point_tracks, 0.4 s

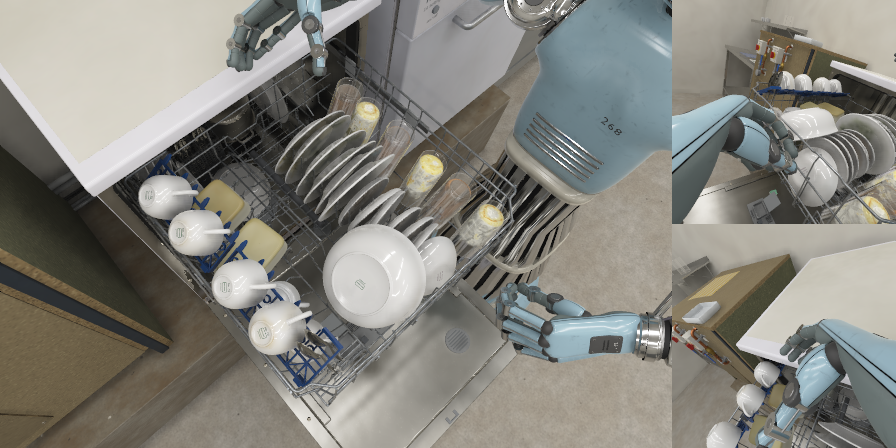R -81 -223 639, -17 98 11, -90 -20 39, 108, tips 16 23 126, 25 155 127, 7 155 127, -11 156 122, -28 156 103. L 283 107 722, -27 -47 84, 94 -30 13, 1, tips 17 -78 127, 25 -96 127, 6 -95 127, -11 -96 122, -28 -97 106. Camera 1805, 0 -40 -92
0: (289.2, -30.7, 0.626)
1: (317.0, 63.5, 0.614)
2: (237.4, 57.8, 0.664)
3: (0.016, 0.023, 0.126)
4: (0.025, 0.155, 0.127)
5: (0.007, 0.155, 0.127)
6: (-0.011, 0.156, 0.122)
7: (-0.028, 0.156, 0.103)
10: (571.4, 346.2, 0.622)
11: (523.5, 290.0, 0.724)
12: (511.4, 294.4, 0.721)
13: (0.017, -0.078, 0.127)
14: (0.025, -0.096, 0.127)
15: (0.006, -0.095, 0.127)
16: (-0.011, -0.096, 0.122)
17: (-0.028, -0.097, 0.106)

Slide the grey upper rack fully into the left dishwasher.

0: (289.3, -30.6, 0.626)
1: (317.0, 63.5, 0.614)
2: (237.5, 57.8, 0.664)
10: (567.5, 343.0, 0.626)
11: (520.3, 287.7, 0.728)
12: (508.5, 292.0, 0.725)
13: (0.017, -0.082, 0.125)
14: (0.025, -0.094, 0.127)
15: (0.006, -0.094, 0.127)
16: (-0.011, -0.095, 0.122)
